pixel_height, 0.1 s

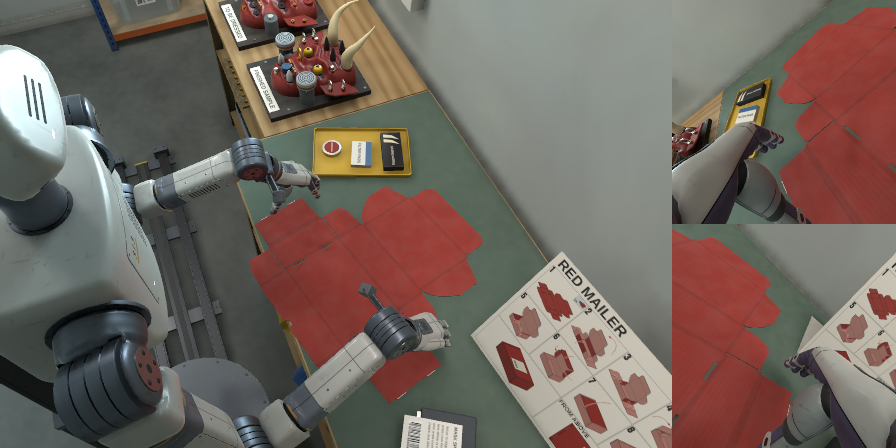R 165 1101 401, -7 100 -4, 86 8 50, 96, tips 15 -12 123, 21 106 124, 4 106 125, -13 107 122, -28 104 102. L -99 1102 763, -7 100 -4, -86 -8 -50, 96, tips 15 12 123, 21 -106 124, 4 -106 125, -13 -107 122, -28 -104 102. Camera 1181, 0 84 54, 100 0 0

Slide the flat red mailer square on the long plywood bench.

R412343071t500500500i500500500r500500500l500500500 L295203071
